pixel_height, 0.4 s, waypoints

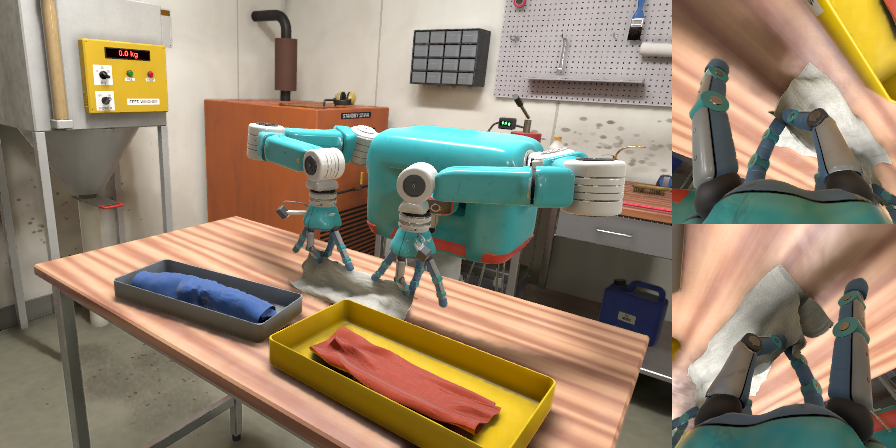R -17 386 1036, 0 100 0, 66 0 75, 1, tips 0 -5 121, 81 0 120, 0 9 122, -85 0 118. L 159 386 882, 0 100 0, -66 0 -75, 0, tips 0 7 122, 76 0 122, 0 -6 123, -82 0 119. Base. Camera 450, 1 28 96, 100 -4 0

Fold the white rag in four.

R323258060503500498499t500521484i504500497m500469475r500500500 L410289059500500500500t500479485i500500500m500533472r497500498 B500500500
